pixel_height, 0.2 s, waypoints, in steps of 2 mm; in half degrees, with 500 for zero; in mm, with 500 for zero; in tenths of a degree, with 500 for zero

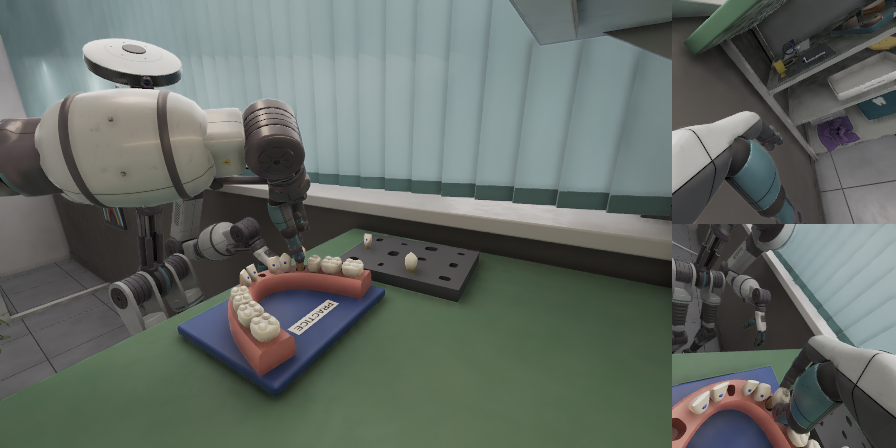R -83 230 581, 16 99 7, -7 -6 100, 10, tips 22 37 153, 24 80 155, 9 56 78. L -245 577 1033, 0 100 0, -94 0 34, 119, tips 21 14 152, 30 -130 154, 6 -130 154. Base. Camera 1423, -1 30 95, 100 4 0

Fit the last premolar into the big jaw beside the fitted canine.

R298252591500502500490t503520494i503478493m500500500 L275291423i500500500m500500500 B500500500
